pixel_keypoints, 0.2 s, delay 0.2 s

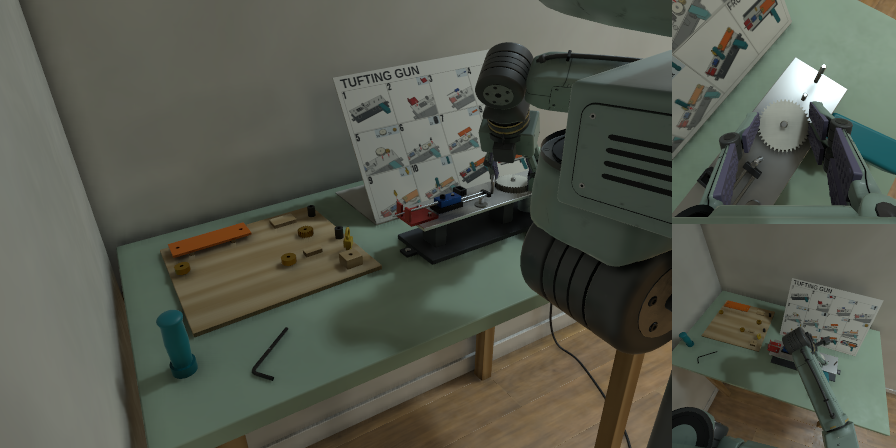R 322 -92 898, 34 48 81, 87 16 -46, 56. Base. Camera 457, -9 -88 -46

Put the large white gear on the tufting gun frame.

R671363501651420503700428498 B500500500
